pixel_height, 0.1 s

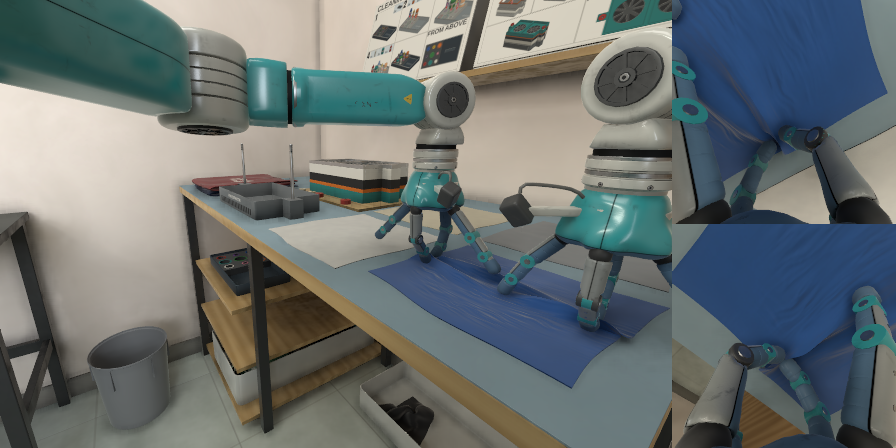R 251 167 269, 0 100 0, 76 0 64, 0, tips 0 -8 120, 81 0 119, 0 4 117, -80 0 120. L 137 165 435, 0 100 0, -77 0 -64, 9, tips 0 2 122, 96 0 109, 0 -20 122, -96 0 109. Base. Head 39 15. Camera 177, 0 26 97, 100 0 0

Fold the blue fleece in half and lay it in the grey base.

R591321005500500500500t500518488i495500502m500479484r503500502 L426256009500500500491t500479483i495500504m500533479r505500504
